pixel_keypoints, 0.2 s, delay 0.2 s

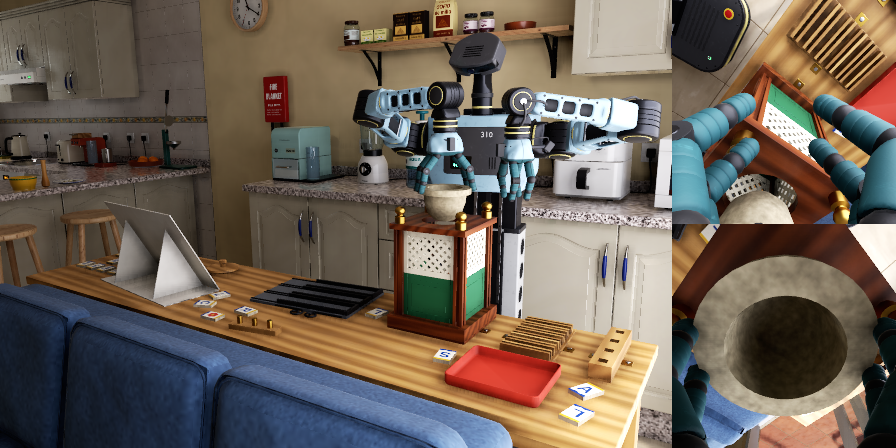R 269 -93 1436, 3 98 20, 99 -6 15, 112, tips 19 -64 130, 19 67 130, -19 67 130, -19 -65 131. L 438 -74 1417, 3 98 20, 7 20 -98, 38, tips 18 27 131, 19 -27 131, -19 -27 131, -19 27 131. Base. Camera 556, -2 -98 -20

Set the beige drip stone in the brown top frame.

R606399507583473507629469506t500536504i502441500m502449503r502544503 L678380500680456503673451498t500500500i500500500m500500500r500500500 B500500500
